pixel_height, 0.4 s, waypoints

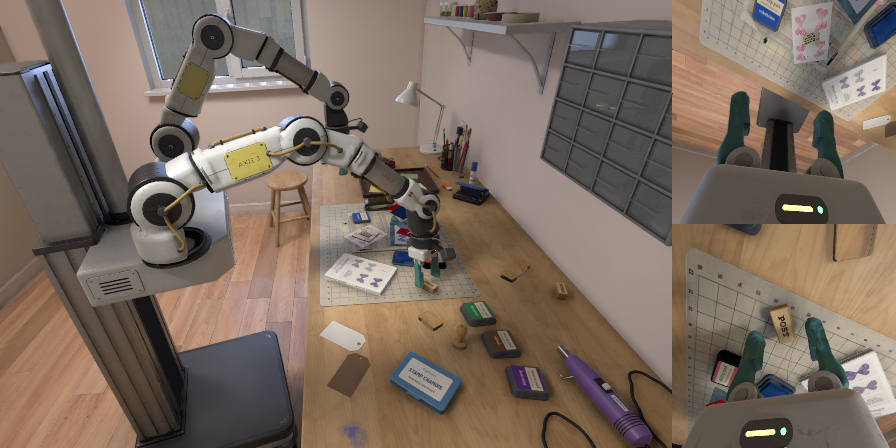R 196 586 719, 11 98 -14, -77 0 -64, 46. L -12 395 998, 0 100 0, 29 0 -96, 72. Camera 627, -3 51 86, 100 5 0

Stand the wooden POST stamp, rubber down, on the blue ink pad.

R426279031500500500500 L338165232
